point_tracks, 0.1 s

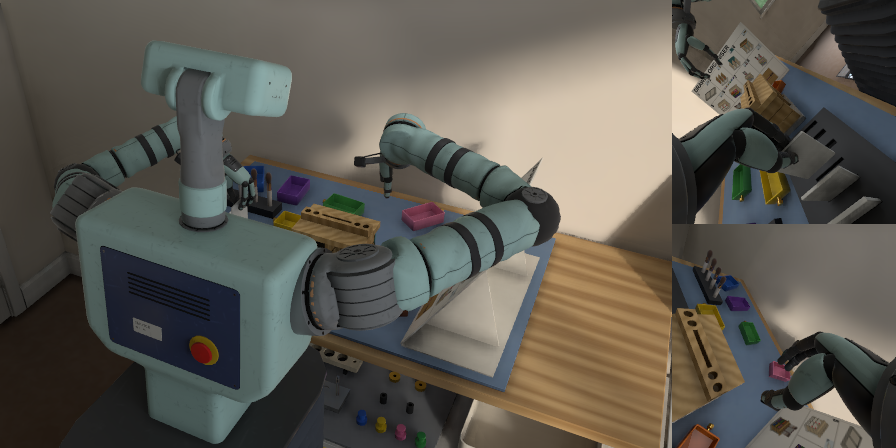R 104 -81 1436, -2 77 64, 0 -64 77, 40, tips 13 13 105, 18 66 106, 3 66 105. L -219 -45 1569, -1 82 57, -91 -25 33, 0, tips 13 -33 104, 17 -45 105, 3 -45 105. Base. Camera 1799, 2 -82 -58
0: (389.4, 134.7, 1.359)
1: (386.2, 192.7, 1.413)
2: (384.4, 175.2, 1.459)
3: (0.013, 0.013, 0.105)
4: (0.018, 0.066, 0.106)
5: (0.003, 0.066, 0.105)
10: (234.7, 156.8, 1.500)
11: (234.5, 202.2, 1.572)
12: (242.2, 204.3, 1.566)
13: (0.013, -0.033, 0.104)
14: (0.017, -0.045, 0.105)
15: (0.003, -0.045, 0.105)
base: (0.000, 0.000, 0.000)

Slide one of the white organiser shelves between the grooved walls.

0: (389.9, 135.0, 1.356)
1: (386.6, 193.0, 1.411)
2: (384.9, 175.3, 1.457)
4: (0.018, 0.066, 0.105)
5: (0.004, 0.067, 0.105)
10: (234.9, 156.8, 1.498)
11: (234.6, 202.1, 1.570)
12: (242.4, 204.3, 1.563)
13: (0.014, -0.043, 0.100)
14: (0.017, -0.037, 0.102)
15: (0.004, -0.041, 0.103)
base: (-0.018, -0.024, 0.000)
